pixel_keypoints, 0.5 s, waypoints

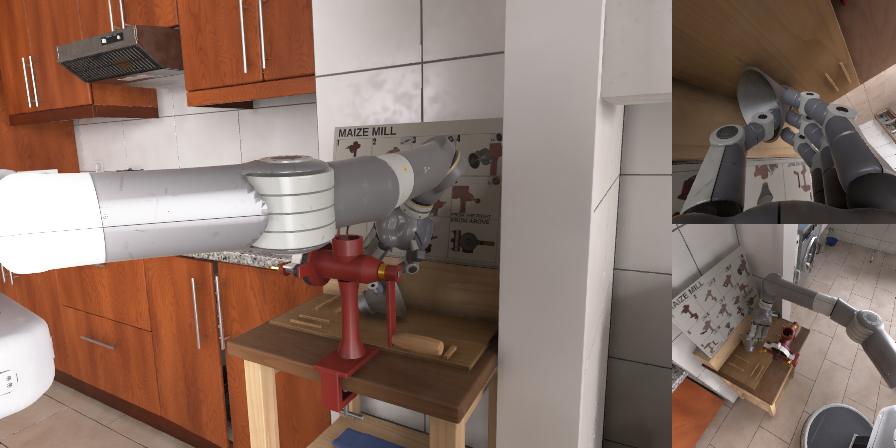R 94 109 994, -30 78 55, -95 -19 -24, 1, tips 0 -13 176, 30 7 178, 0 11 178, -30 6 178. Base. Camera 389, -4 -98 -18

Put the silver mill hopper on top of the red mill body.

R565506498546573497540571498t500530483i500486493m500484492r500485492 B500500500
